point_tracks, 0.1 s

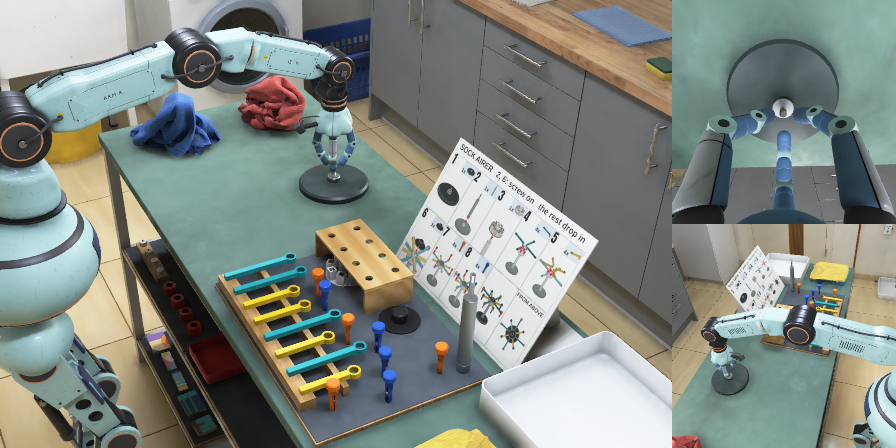R -5 -151 2159, 0 82 57, 5 -57 82, 26, tips 0 -21 147, 18 11 147, -18 11 147. Base. Camera 1158, 0 -83 -56
0: (332.9, 116.7, 2.090)
1: (332.4, 165.6, 2.140)
2: (333.4, 155.8, 2.178)
3: (0.000, -0.021, 0.147)
4: (0.018, 0.011, 0.147)
5: (-0.018, 0.011, 0.147)
base: (0.000, 0.000, 0.000)

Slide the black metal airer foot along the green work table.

0: (333.3, 122.6, 2.098)
1: (332.8, 171.2, 2.147)
2: (333.8, 161.3, 2.185)
4: (0.018, 0.010, 0.147)
5: (-0.018, 0.010, 0.147)
